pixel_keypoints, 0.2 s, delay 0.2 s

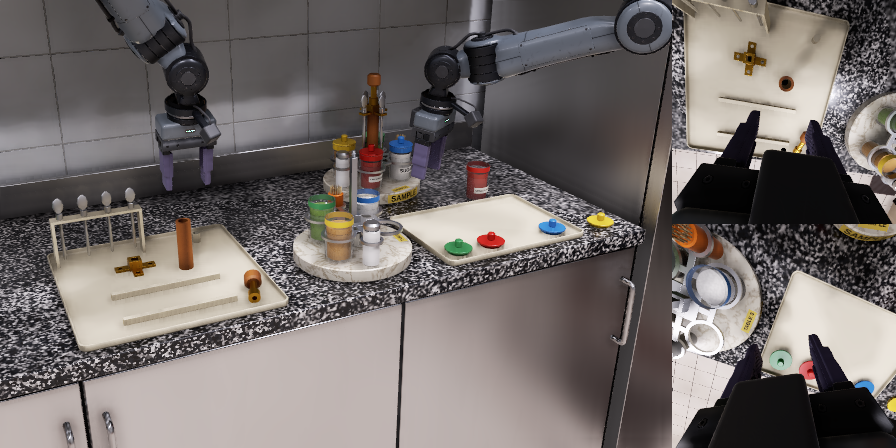R 183 -115 1599, -11 88 45, 52 -34 78, 60. L -266 -81 1408, -9 83 56, 90 -17 40, 59. Base. Camera 1522, 1 -92 -39

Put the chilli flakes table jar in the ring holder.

R625319555602404558622389555 L350340500372426500329435500
